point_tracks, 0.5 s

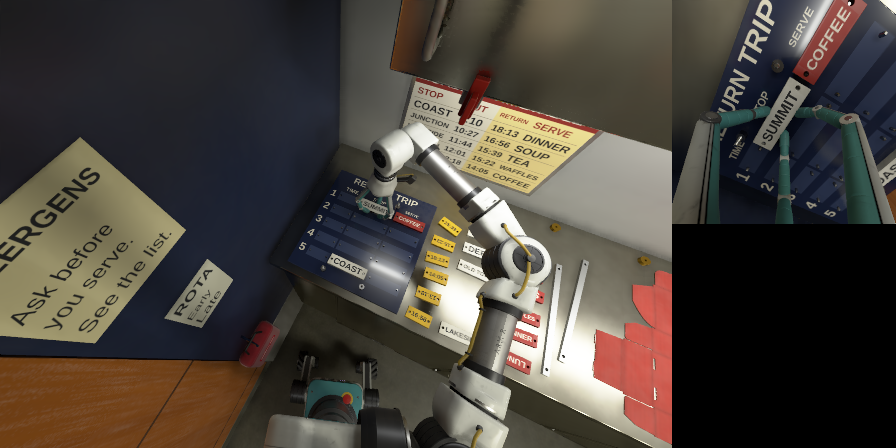R 129 -47 914, 0 43 90, -44 81 -38, 39, tips 0 -30 199, 21 13 199, -20 13 199. Base. Camera 820, 0 -45 -89
0: (379.2, 189.4, 0.806)
1: (377.4, 202.0, 0.926)
2: (370.5, 216.0, 0.903)
3: (0.000, -0.030, 0.199)
4: (0.021, 0.013, 0.199)
5: (-0.020, 0.013, 0.199)
base: (0.000, 0.000, 0.000)

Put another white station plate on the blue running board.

0: (379.1, 189.6, 0.806)
1: (377.6, 201.9, 0.926)
2: (370.4, 216.4, 0.903)
3: (0.000, -0.031, 0.199)
4: (0.022, 0.013, 0.199)
5: (-0.021, 0.013, 0.199)
